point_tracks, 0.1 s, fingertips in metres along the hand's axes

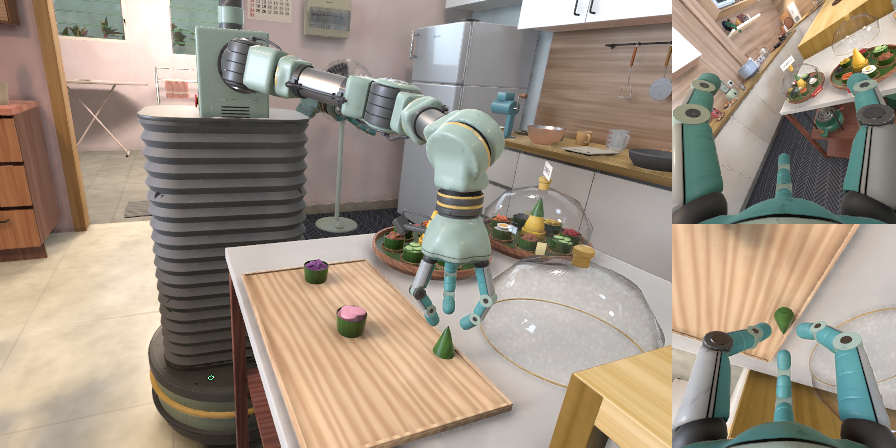R 164 129 587, 0 96 28, 96 -8 28, 34, tips 0 -25 147, 22 13 146, -21 12 146. L 96 -354 1291, 75 33 -58, -66 33 -67, 142, tips 0 82 147, 71 -41 147, -71 -41 147. Base. Camera 1110, 5 -94 -35
0: (455.7, 233.0, 0.553)
1: (432.0, 315.0, 0.579)
2: (464.8, 309.6, 0.594)
3 thumb: (0.000, -0.025, 0.147)
4 index: (0.022, 0.013, 0.146)
5 middle: (-0.021, 0.012, 0.146)
10: (336.9, 105.3, 1.360)
11: (348.8, 115.6, 1.236)
12: (380.3, 107.8, 1.345)
13 thumb: (0.000, 0.082, 0.147)
14 index: (0.071, -0.041, 0.147)
15 middle: (-0.071, -0.041, 0.147)
base: (0.000, 0.000, 0.000)

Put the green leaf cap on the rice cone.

0: (453.7, 242.3, 0.558)
1: (430.9, 323.2, 0.584)
2: (463.5, 317.4, 0.599)
4 index: (0.022, 0.013, 0.147)
5 middle: (-0.021, 0.013, 0.147)
10: (336.9, 105.4, 1.360)
11: (348.9, 115.6, 1.236)
12: (380.3, 107.8, 1.345)
